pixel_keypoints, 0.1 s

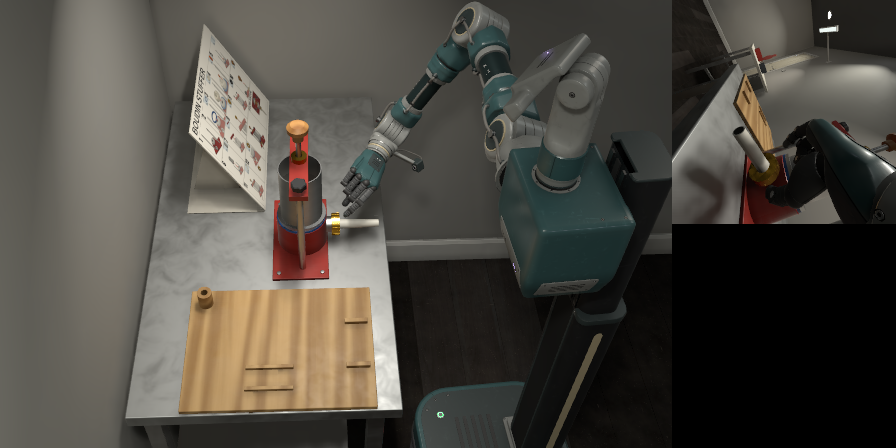R 27 -41 1828, -63 74 23, 2 32 -95, 42, tips 15 8 124, 16 85 126, 6 44 69, -10 41 61, -22 40 56. Base. Camera 1428, 0 -67 -75

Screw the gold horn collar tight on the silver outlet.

R547392491513446489514456492t500501500i499500499m500500504r500500502l500500502 B500500500
